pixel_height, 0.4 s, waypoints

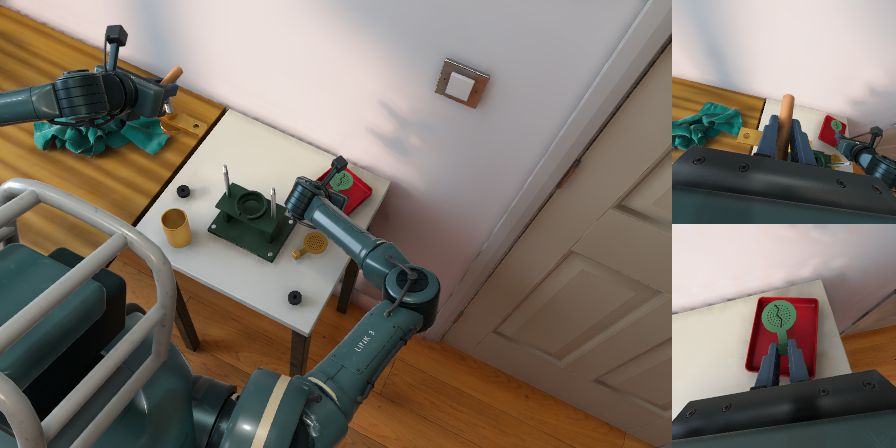R 80 1075 684, 29 78 56, 90 -1 -44, 13. L -233 776 700, 34 63 70, 90 -1 -43, 17. Base. Camera 1138, 7 87 49, 100 -9 0

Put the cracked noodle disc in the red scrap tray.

R329196057500500500488 L163086363500500500485 B500500500
